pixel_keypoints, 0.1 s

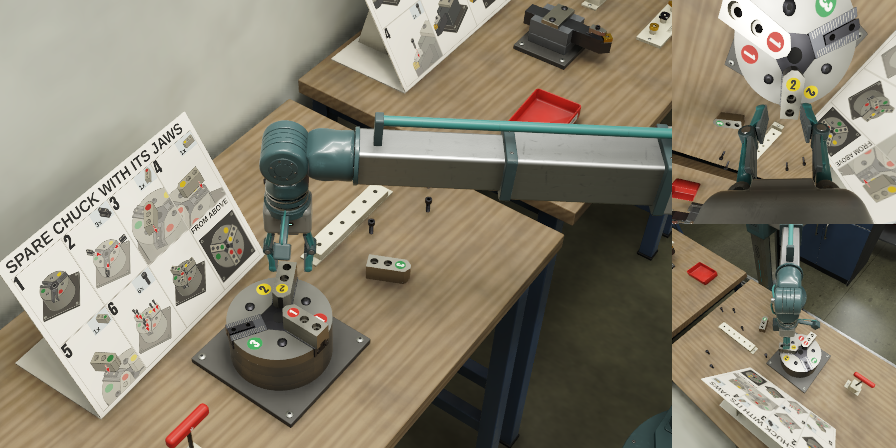R -71 57 1655, 0 69 72, -100 -1 1, 42. Base. Camera 1390, -1 -70 -72

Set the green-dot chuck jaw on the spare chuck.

R487438511506511515471526505
